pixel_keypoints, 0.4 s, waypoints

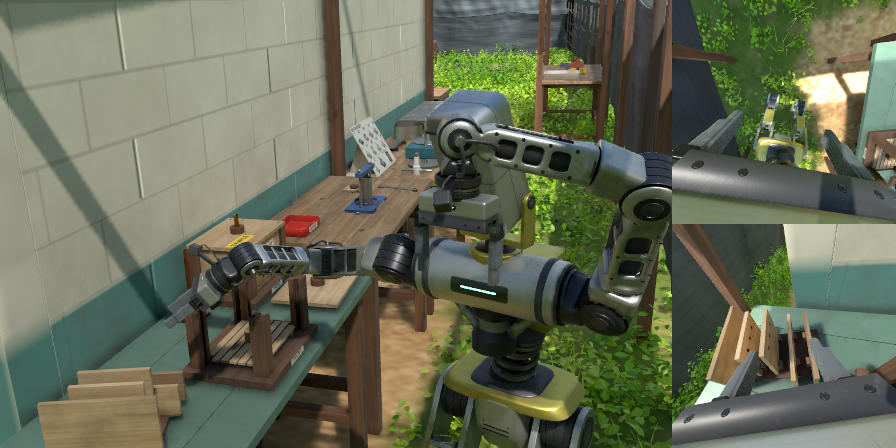R -366 203 1530, -80 60 8, -12 -29 95, 70. L 188 71 1058, 4 95 30, -79 -15 59, 110. Base. Camera 906, -5 -95 -30

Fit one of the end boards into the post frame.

R332599472303670493307654471 L620455500
